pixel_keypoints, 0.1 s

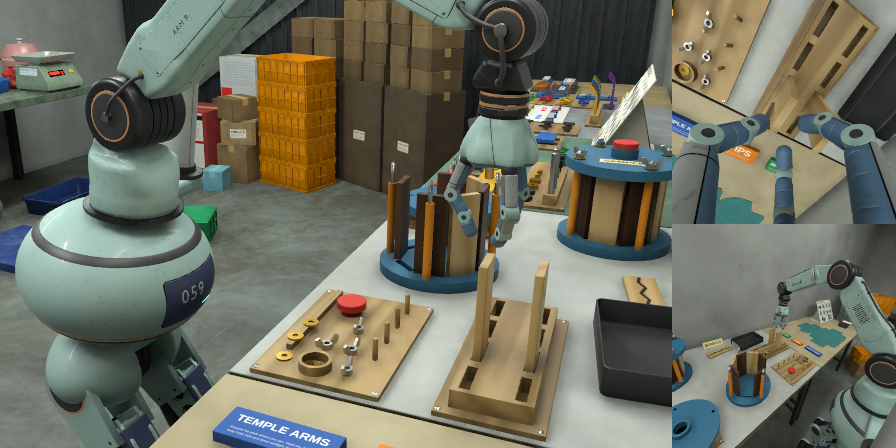R 201 7 888, -2 94 34, 93 14 -34, 33, tips 0 -25 146, 21 12 146, -21 12 147. Base. Camera 516, 0 -94 -33

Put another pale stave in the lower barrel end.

R660385505631515506674525503t500500500i499500500m501500500 B500500500
